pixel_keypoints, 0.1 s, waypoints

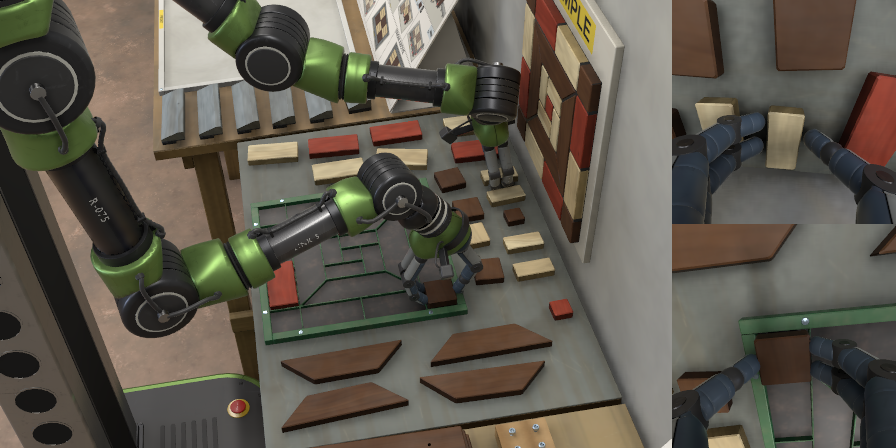R 159 98 1437, 8 72 69, -99 15 -4, 40, tips 0 -29 145, 12 29 146, -12 29 146. L 278 -91 1635, 21 69 69, -15 -68 72, 33, tips 0 26 146, 12 -24 147, -12 -25 147. Base. Camera 1107, -8 -72 -69

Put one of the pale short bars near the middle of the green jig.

R602512500622590500581599500t500498500i500502500m500502500 L651344501653410500660434504t500496500i500505501m500505500 B500500500
